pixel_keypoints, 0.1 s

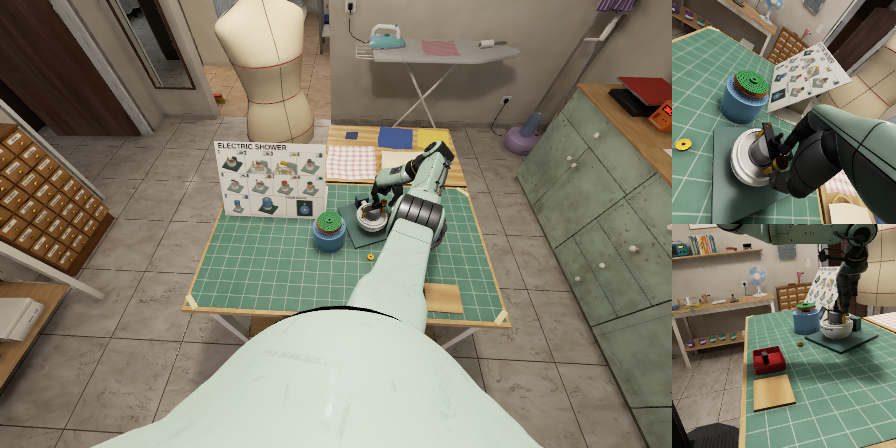R 178 -85 977, 0 59 81, -93 -30 22, 18, tips 20 30 149, 20 81 150, 8 52 90, -13 48 79. Camera 1750, 0 -58 -81

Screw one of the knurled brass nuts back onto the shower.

R552429500551466501543463499t500504500i501494500m500500499r500500500
